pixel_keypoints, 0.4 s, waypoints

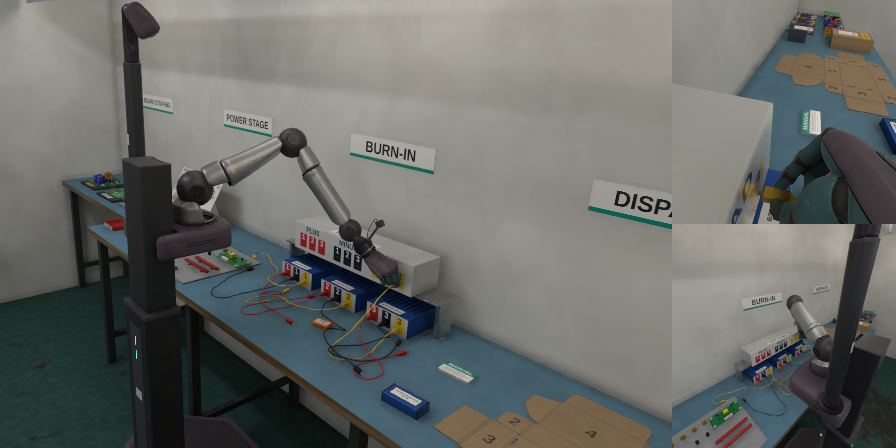R 198 200 1800, 35 76 55, 60 27 -75, 0, tips 13 38 124, 16 58 125, 7 45 63, -10 43 56, -22 42 51. Base. Camera 887, 5 -95 -29

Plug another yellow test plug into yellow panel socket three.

R547547506556583505560586505t510531485i507467483m500500500r500500500l500500500 B499500500
